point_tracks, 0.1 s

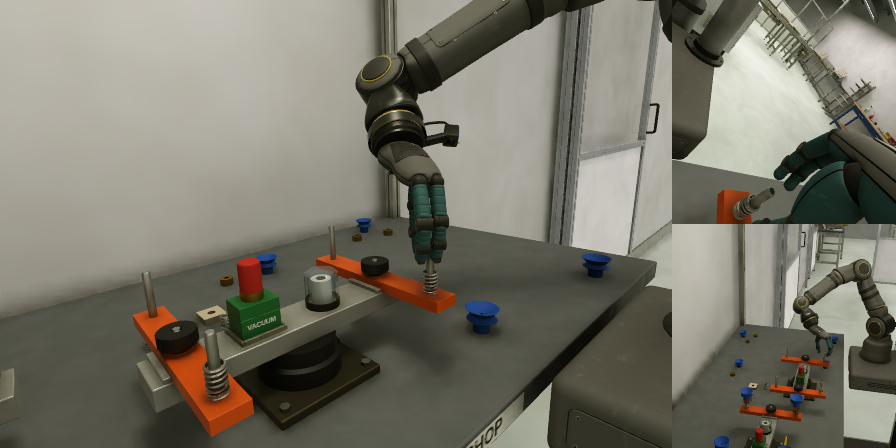R 89 23 393, 6 100 7, 1 7 -100, 39, tips 13 14 104, 18 65 106, 3 65 106. Base. Camera 247, -6 -97 -23
0: (417.7, 126.5, 0.385)
1: (416.5, 242.5, 0.422)
2: (430.5, 250.0, 0.364)
3: (0.013, 0.014, 0.104)
4: (0.018, 0.065, 0.106)
5: (0.003, 0.065, 0.106)
base: (0.000, 0.000, 0.000)

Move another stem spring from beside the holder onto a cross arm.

0: (380.0, 117.4, 0.392)
1: (385.7, 229.9, 0.444)
2: (376.3, 240.5, 0.363)
3: (0.013, 0.000, 0.104)
4: (0.017, 0.077, 0.106)
5: (0.003, 0.077, 0.105)
